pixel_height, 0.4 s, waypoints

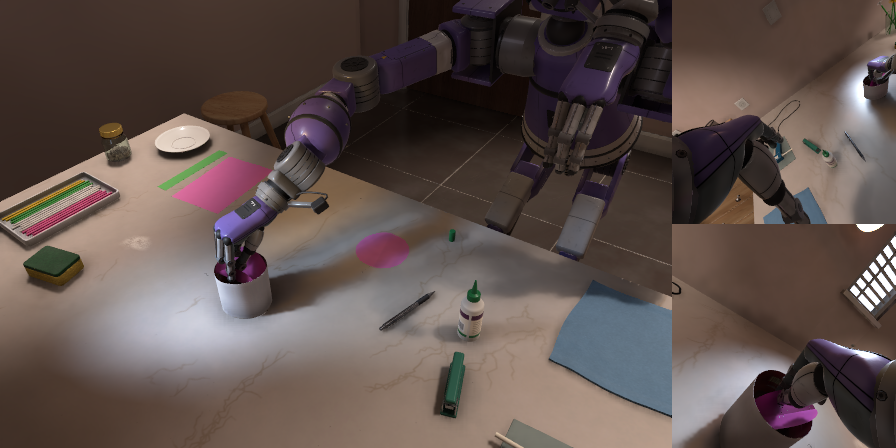R -215 649 721, -28 94 -20, -76 -35 -55, 0, tips 11 42 125, 18 51 126, 6 45 63, -10 43 56. L 305 390 677, 0 100 0, 62 0 78, 96, tips 15 12 123, 21 -106 124, 4 -106 125, -13 -107 122. Camera 723, -3 61 80, 100 5 0

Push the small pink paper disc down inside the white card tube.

R234277062500500500500t505515495i501486494m500500501r500499501 L568142333
